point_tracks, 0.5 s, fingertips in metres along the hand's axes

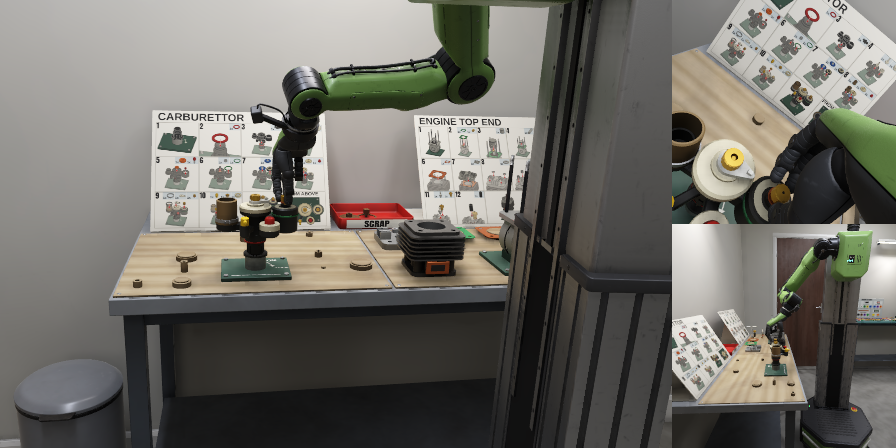R -96 -52 1154, -2 97 23, -25 -23 94, 17, tips 12 30 124, 24 62 125, 6 60 124, -10 40 58. Base. Camera 414, 4 -96 -27
0: (284.5, 131.4, 1.126)
1: (285.9, 197.2, 1.137)
2: (282.6, 193.5, 1.171)
3 thumb: (0.012, 0.030, 0.124)
4 index: (0.024, 0.062, 0.125)
5 middle: (0.006, 0.060, 0.124)
6 ring: (-0.010, 0.040, 0.058)
base: (0.000, 0.000, 0.000)

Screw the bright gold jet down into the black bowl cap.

0: (284.8, 131.6, 1.120)
1: (292.8, 196.2, 1.149)
2: (274.7, 194.1, 1.159)
5 middle: (0.006, 0.061, 0.124)
6 ring: (-0.010, 0.040, 0.061)
